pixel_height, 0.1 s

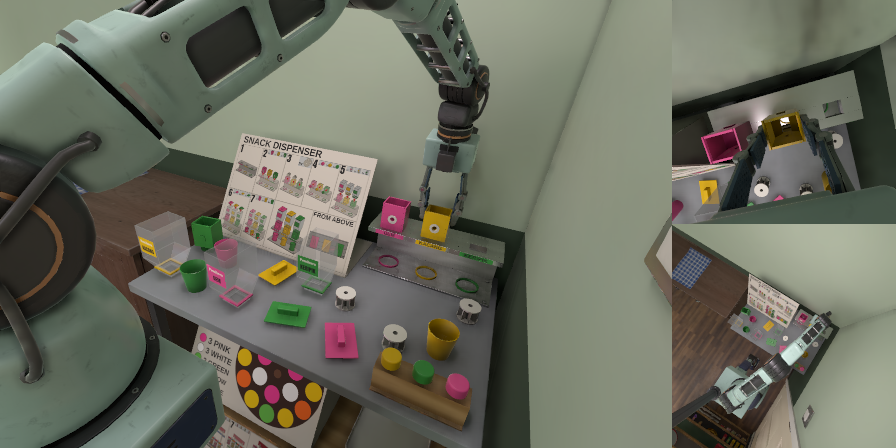R 254 325 680, 8 99 15, 89 -1 -45, 55. Base. Camera 506, 2 48 88, 100 -5 0

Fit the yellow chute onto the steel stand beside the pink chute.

R438213176500500500491
